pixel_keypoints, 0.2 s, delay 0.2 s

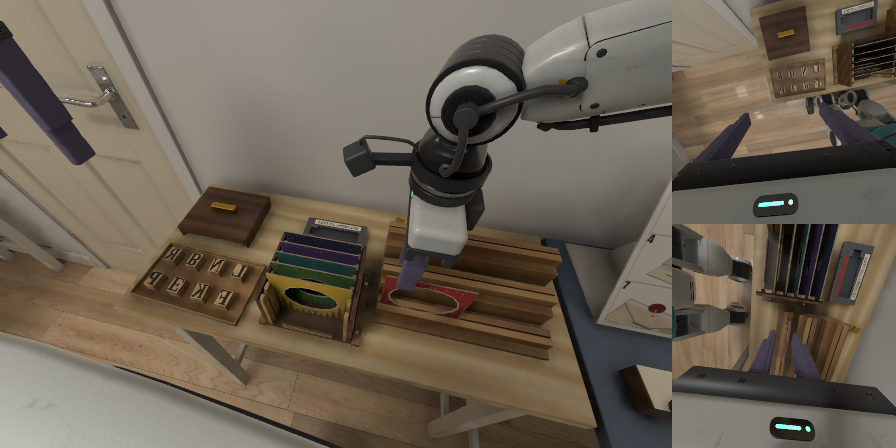R 103 67 407, 0 64 77, 22 -75 62, 30. L -353 -97 325, 0 65 76, 96 22 -19, 128. Base. Camera 520, 0 -65 -76

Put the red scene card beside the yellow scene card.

R626496528598596522598554520 L109186500246390500152359500 B500500500
